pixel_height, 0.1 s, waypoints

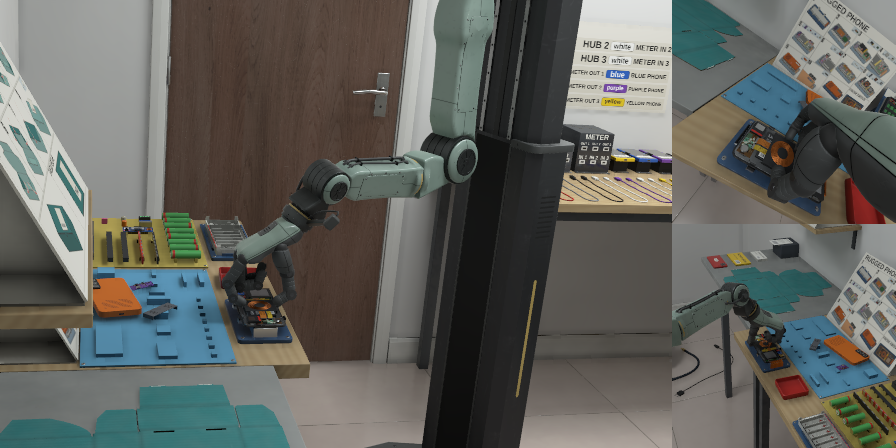R -84 669 1655, 4 99 -10, -97 1 -24, 31, tips 21 22 135, 21 90 135, 8 52 87, -13 49 77. Camera 705, 3 29 96, 100 -9 0

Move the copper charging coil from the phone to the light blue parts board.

R258302038500499499485t500504497i500497497m500500496r500500497
